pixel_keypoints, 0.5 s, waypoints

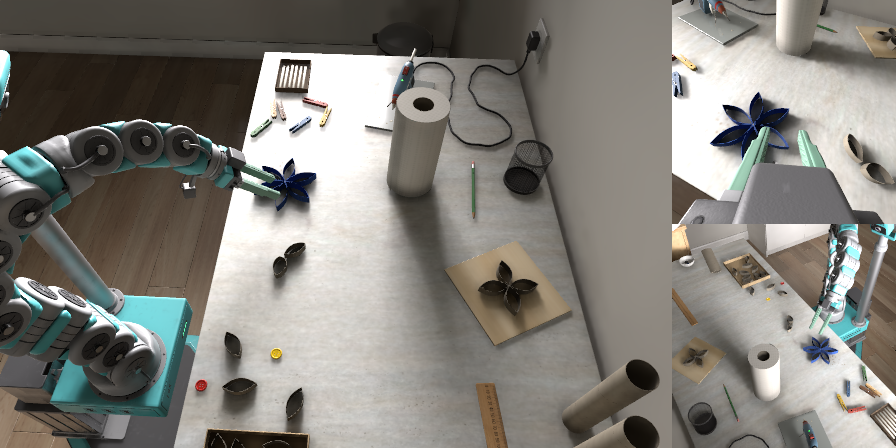R -139 -81 1044, 67 25 70, 30 77 -56, 38. Camera 895, 0 -59 -81

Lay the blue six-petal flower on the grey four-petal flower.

R363414544406425543413455542
